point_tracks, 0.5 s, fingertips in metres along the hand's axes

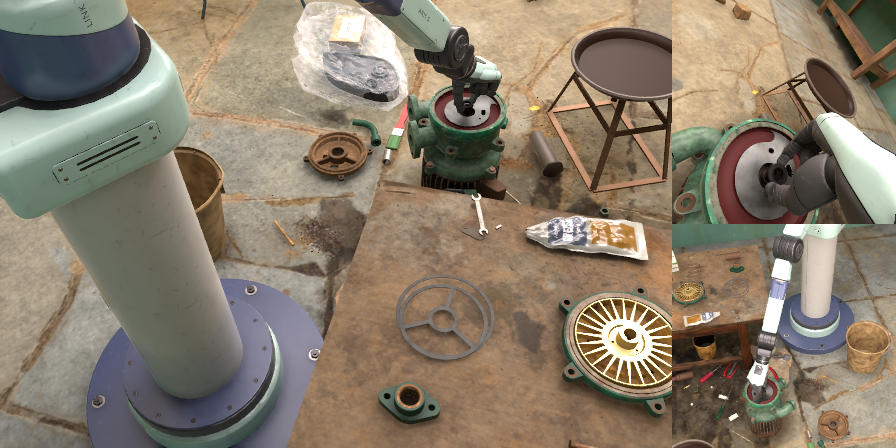R 278 -255 1318, 9 62 78, 75 -55 36, 14, tips 16 23 125, 16 58 124, 6 45 63, -10 43 56, -22 42 51. Camera 1187, -6 -64 -77
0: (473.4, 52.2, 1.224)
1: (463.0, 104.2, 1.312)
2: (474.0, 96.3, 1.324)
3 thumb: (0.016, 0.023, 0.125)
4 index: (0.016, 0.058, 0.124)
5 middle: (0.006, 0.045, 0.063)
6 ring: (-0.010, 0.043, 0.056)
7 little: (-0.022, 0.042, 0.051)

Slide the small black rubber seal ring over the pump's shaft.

0: (471.8, 53.2, 1.225)
1: (463.7, 103.5, 1.314)
2: (470.2, 98.9, 1.322)
3 thumb: (0.019, 0.053, 0.116)
4 index: (0.019, 0.044, 0.119)
